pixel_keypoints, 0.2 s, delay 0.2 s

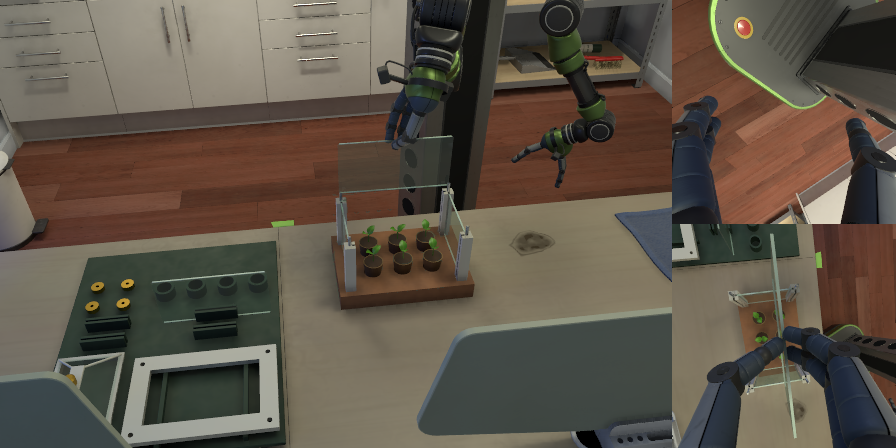R 110 -151 1096, -33 67 67, -6 -72 69, 0, tips 0 -7 145, 12 7 146, -12 7 147. L 622 -166 1890, -29 65 70, -87 -48 9, 126, tips 0 75 145, 12 -74 147, -12 -74 147. Base. Camera 1640, -3 -78 -63

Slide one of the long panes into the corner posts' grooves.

R586296559561377556559368555t500513493i500489495m500487494 L720375500 B500500500
